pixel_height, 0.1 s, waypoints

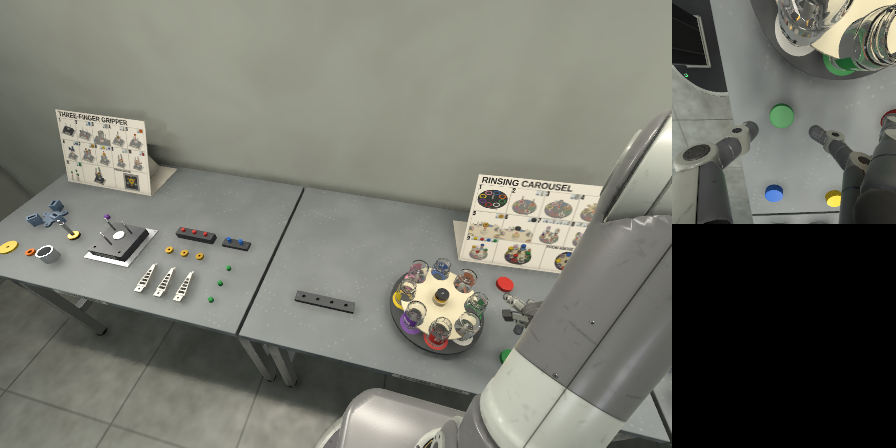R 467 758 262, 0 100 2, 30 -2 95, 68, tips 0 -47 176, 30 124 157, 0 45 178, -30 125 157. Base. Camera 854, 0 75 66, 100 0 0

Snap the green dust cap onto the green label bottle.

R520350074500506499501t500500500i500500500m500500500r500499500 B500500500
